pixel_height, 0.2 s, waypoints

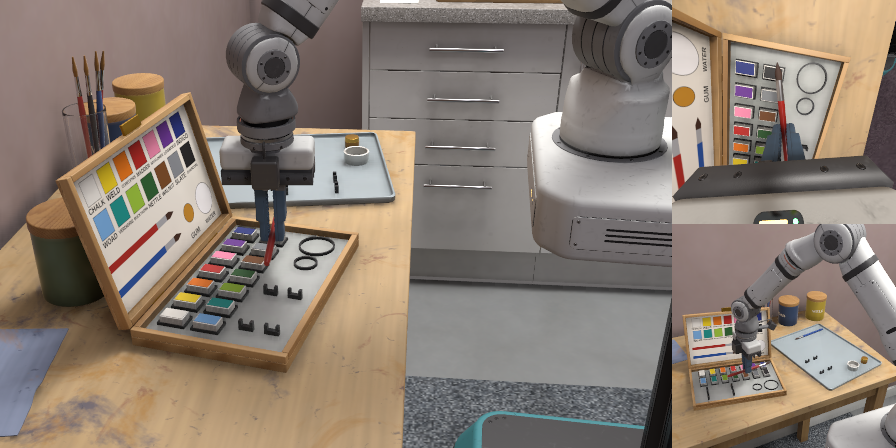R -86 489 928, 0 100 1, 100 0 -4, 7. Base. Camera 562, 0 46 89, 100 1 0

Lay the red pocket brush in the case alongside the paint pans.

R260255069499524501493 B500500500
